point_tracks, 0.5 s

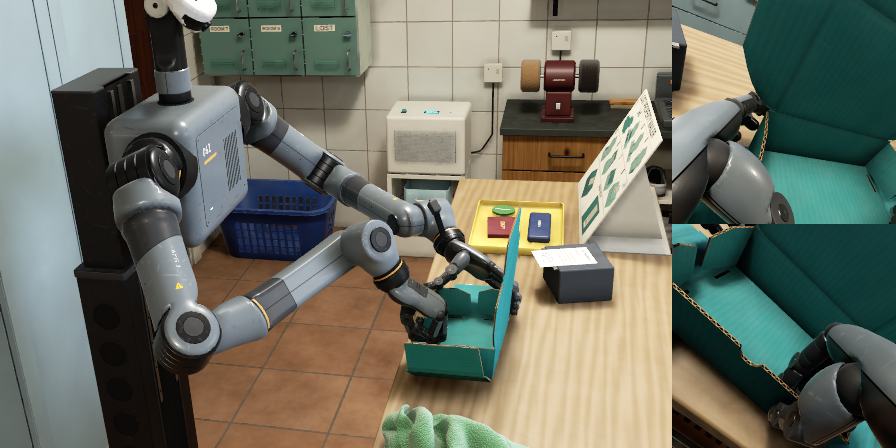R 154 212 1550, -3 91 41, 98 11 -16, 0, tips 16 39 122, 24 53 123, 6 51 123, -14 42 57. L 258 144 1645, -23 79 -57, -97 -17 16, 96, tips 17 37 106, 32 -130 106, 6 -131 108, -21 -131 104. Base. Camera 1688, -5 -92 -39
0: (426.1, 282.3, 1.500)
1: (415.3, 340.4, 1.551)
2: (426.4, 341.8, 1.548)
3: (0.016, 0.039, 0.122)
4: (0.024, 0.053, 0.123)
5: (0.006, 0.051, 0.123)
6: (-0.014, 0.042, 0.057)
10: (478.4, 248.1, 1.714)
11: (439.9, 293.2, 1.655)
12: (500.5, 304.1, 1.636)
13: (0.017, 0.037, 0.106)
14: (0.032, -0.130, 0.106)
15: (0.006, -0.131, 0.108)
16: (-0.021, -0.131, 0.104)
base: (0.000, 0.000, 0.000)

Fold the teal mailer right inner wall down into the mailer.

0: (426.5, 288.6, 1.505)
1: (414.7, 346.1, 1.556)
2: (425.7, 347.7, 1.553)
3: (0.021, 0.069, 0.107)
4: (0.023, 0.038, 0.117)
5: (0.006, 0.037, 0.115)
6: (-0.013, 0.042, 0.056)
10: (479.3, 253.4, 1.718)
11: (440.7, 298.6, 1.659)
12: (501.2, 309.6, 1.640)
14: (0.032, -0.129, 0.107)
15: (0.006, -0.131, 0.107)
16: (-0.020, -0.130, 0.104)
